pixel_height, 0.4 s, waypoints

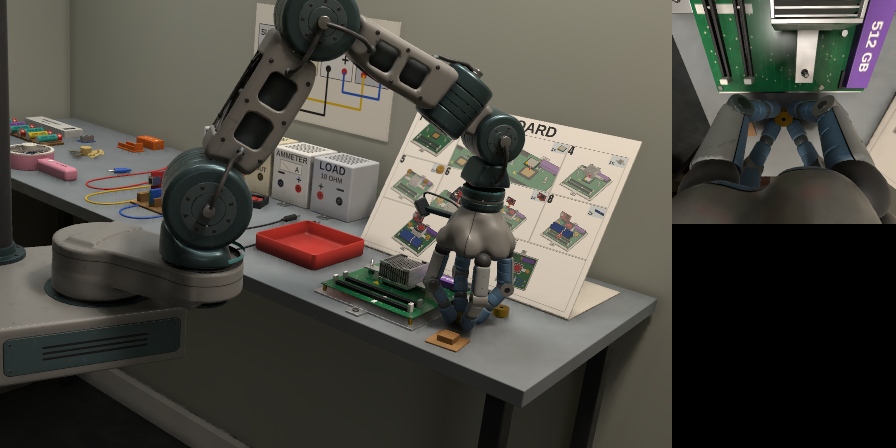R 230 449 1099, 0 100 0, 100 0 9, 20, tips 0 -20 157, 19 0 158, 0 19 158, -20 0 158. Base. Camera 469, 3 29 96, 100 -9 0

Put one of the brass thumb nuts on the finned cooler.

R470270082500500500485t500506497i490500495m500491495r510500495 B500500500
